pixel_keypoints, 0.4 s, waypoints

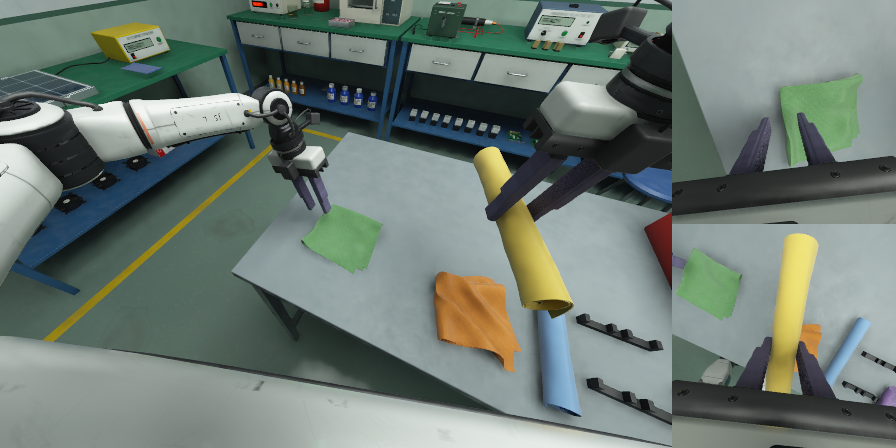R 261 -17 334, -6 55 83, 99 16 -4, 38. L -47 -49 596, 28 65 71, 83 21 -51, 42. Base. Head 8 52. Camera 1294, 0 -62 -79

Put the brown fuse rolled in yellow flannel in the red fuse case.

R755379492656477494689486495 L483423498502481517481470510 B500500500 E497500
